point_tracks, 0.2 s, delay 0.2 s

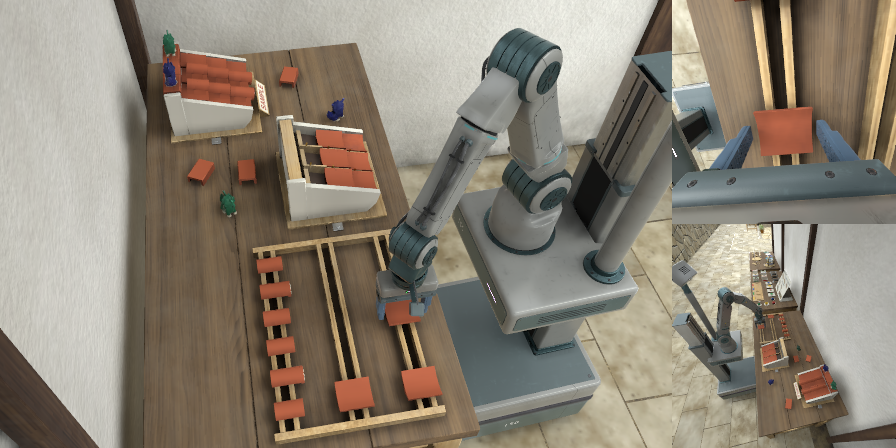R 136 175 1308, -1 62 78, -98 13 -11, 80. Base. Camera 1169, 1 -62 -79
0: (406.8, 275.8, 1.214)
1: (424.9, 304.9, 1.314)
2: (377.5, 312.2, 1.302)
base: (0.000, 0.000, 0.000)

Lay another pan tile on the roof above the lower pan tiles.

0: (406.6, 276.1, 1.214)
1: (418.6, 306.1, 1.312)
2: (383.5, 311.5, 1.304)
